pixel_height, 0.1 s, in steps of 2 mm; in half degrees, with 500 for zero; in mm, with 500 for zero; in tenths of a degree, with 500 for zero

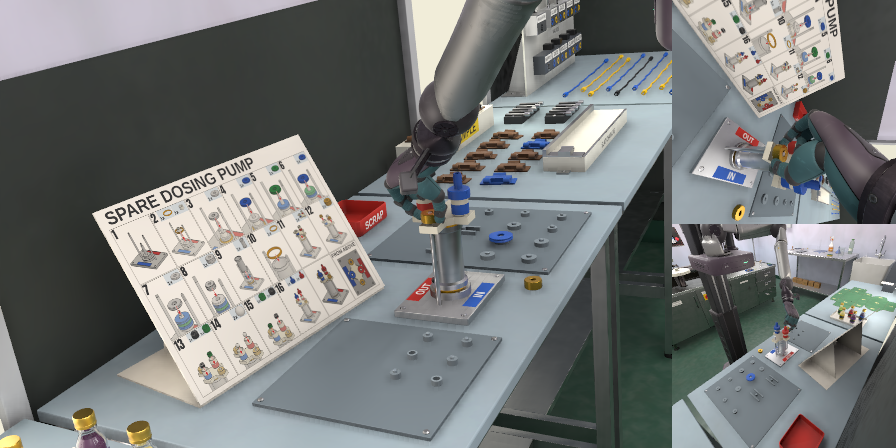R 85 405 1174, 32 87 38, -78 1 63, 11, tips 17 28 124, 15 65 125, 7 44 66, -10 40 59, -21 40 53. Base. Camera 1369, -4 32 95, 99 13 0

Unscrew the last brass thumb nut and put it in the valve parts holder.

R428211483501438501489t498512497i502488496m500500498r500501498l500501499 B500500500
